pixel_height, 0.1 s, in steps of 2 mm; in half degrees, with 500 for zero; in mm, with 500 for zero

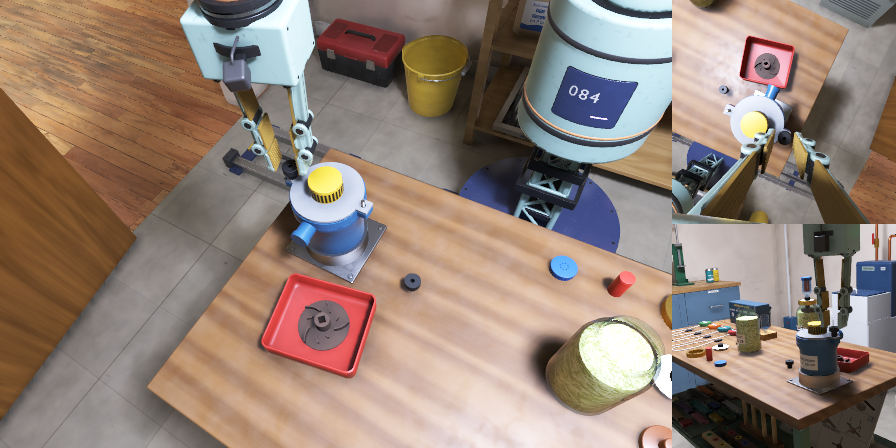R -125 486 454, 0 100 0, -97 0 25, 36. Camera 1481, -9 83 55, 99 11 0

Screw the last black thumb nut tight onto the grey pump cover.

R288147508500477500500
